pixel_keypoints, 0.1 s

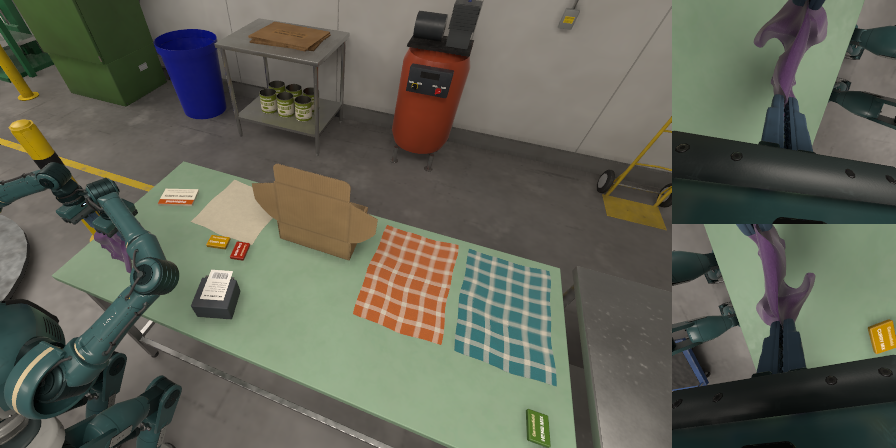R -669 40 1056, -19 62 76, 35 -68 64, 2. L -764 13 1078, 14 71 69, -36 69 -63, 4. Base. Camera 1857, 2 -68 -74

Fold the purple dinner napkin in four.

R278481500287523497294512503 L241463500262510497269499503 B499506500
